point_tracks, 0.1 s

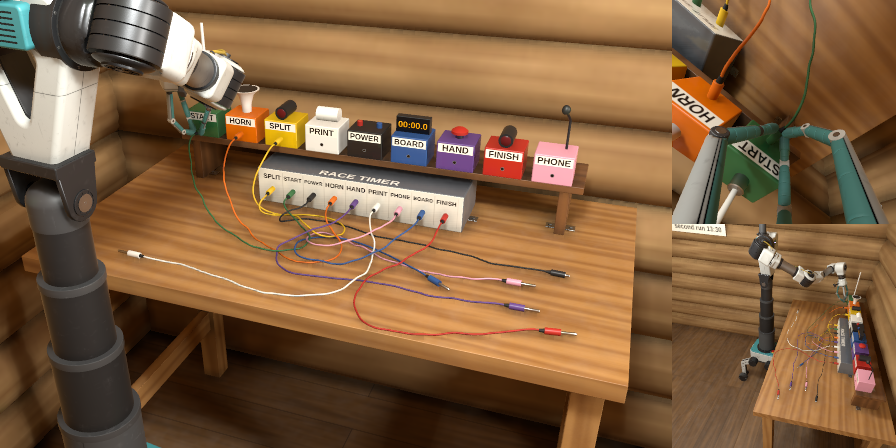R -368 -239 1944, 15 73 67, -98 0 21, 3, tips 0 -15 198, 2 2 194, -5 4 197. Base. Camera 856, -1 -88 -47
0: (180.6, 92.1, 1.863)
1: (197.9, 131.0, 1.941)
2: (189.5, 131.3, 1.946)
3: (0.000, -0.015, 0.198)
4: (0.002, 0.002, 0.194)
5: (-0.005, 0.004, 0.197)
base: (0.000, 0.000, 0.000)

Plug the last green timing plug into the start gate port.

0: (182.8, 91.1, 1.873)
1: (210.2, 129.0, 1.946)
2: (182.1, 129.8, 1.963)
3: (0.000, 0.025, 0.179)
4: (-0.034, -0.020, 0.170)
5: (0.037, -0.022, 0.167)
